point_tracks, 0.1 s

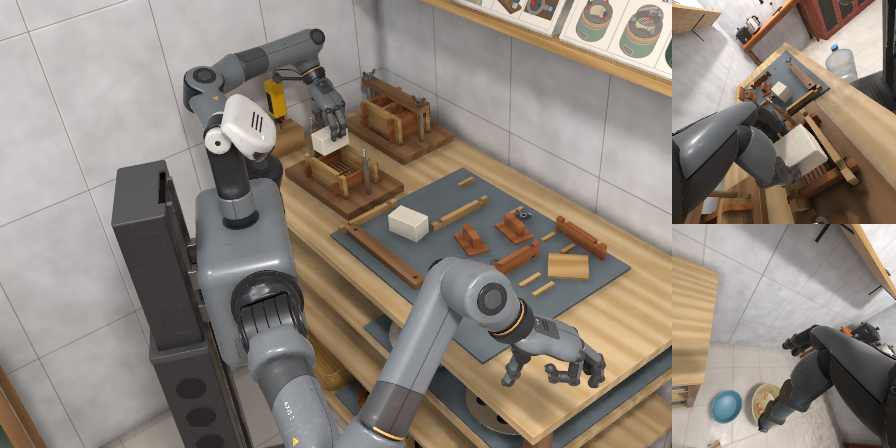R 314 224 1109, 13 80 59, 99 -9 -10, 96, tips 17 -13 122, 29 106 123, 6 107 125, -13 40 67. L -17 -248 2016, 13 79 60, -59 -42 69, 47, tips 17 -13 124, 26 -77 125, 6 -77 125, -14 -43 56. Base. Camera 1163, -12 -79 -60
0: (552.7, 316.3, 1.038)
1: (509.0, 378.0, 1.115)
2: (589.5, 372.8, 1.103)
3: (0.017, -0.013, 0.122)
4: (0.029, 0.106, 0.123)
5: (0.006, 0.107, 0.125)
6: (-0.013, 0.040, 0.067)
10: (322.1, 89.6, 1.945)
11: (321.2, 125.8, 2.039)
12: (336.1, 134.2, 1.993)
13: (0.017, -0.013, 0.124)
14: (0.026, -0.077, 0.125)
15: (0.006, -0.077, 0.125)
16: (-0.014, -0.043, 0.056)
base: (0.000, 0.000, 0.000)

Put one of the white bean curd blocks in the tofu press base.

0: (552.7, 316.6, 1.038)
1: (509.0, 378.2, 1.114)
2: (589.5, 373.0, 1.103)
10: (322.6, 90.4, 1.944)
11: (323.2, 127.2, 2.034)
12: (334.7, 134.0, 1.998)
13: (0.018, -0.025, 0.123)
14: (0.026, -0.071, 0.124)
15: (0.006, -0.072, 0.124)
16: (-0.013, -0.043, 0.056)
base: (0.000, 0.000, 0.001)
